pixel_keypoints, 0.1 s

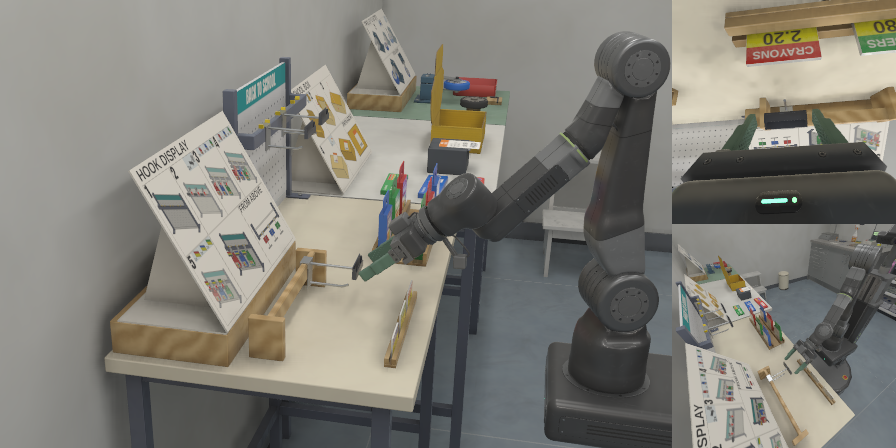R 67 76 1583, -76 53 38, -22 34 -91, 80. Base. Camera 1508, 1 -94 -35

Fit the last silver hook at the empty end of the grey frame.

R573514505528550504518580504 B500500500
